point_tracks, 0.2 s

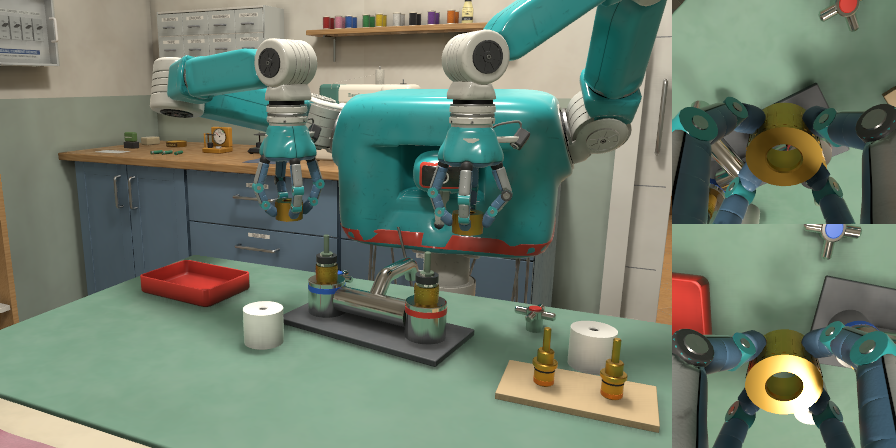R -72 -25 936, 0 97 23, 35 21 -91, 34, tips 0 -24 122, 24 0 122, 0 24 123, -24 0 123. L 181 -7 844, 0 98 22, 95 7 -31, 34, tips 0 24 122, 24 0 122, 0 -23 122, -23 0 122. Base. Camera 338, 0 -97 -23
0: (286.4, 127.5, 0.908)
1: (283.2, 203.5, 0.960)
2: (293.2, 210.2, 0.911)
3: (0.000, -0.024, 0.122)
4: (0.024, 0.000, 0.122)
5: (0.000, 0.024, 0.123)
6: (-0.024, 0.000, 0.123)
10: (470.4, 129.7, 0.818)
11: (486.6, 218.9, 0.835)
12: (446.7, 216.4, 0.852)
13: (0.000, 0.024, 0.122)
14: (0.024, 0.000, 0.122)
15: (0.000, -0.023, 0.122)
16: (-0.023, 0.000, 0.122)
base: (0.000, 0.000, 0.000)

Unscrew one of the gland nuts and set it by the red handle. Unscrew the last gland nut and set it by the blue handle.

0: (279.8, 152.4, 0.931)
1: (278.3, 226.3, 0.976)
2: (285.0, 231.9, 0.941)
3: (0.000, -0.003, 0.112)
4: (-0.005, 0.000, 0.106)
5: (-0.001, -0.006, 0.105)
6: (0.006, 0.000, 0.105)
10: (477.3, 157.0, 0.841)
11: (487.2, 243.0, 0.860)
12: (459.2, 240.5, 0.874)
13: (0.000, 0.004, 0.112)
14: (-0.005, 0.001, 0.106)
15: (0.000, 0.005, 0.106)
16: (0.005, 0.001, 0.106)
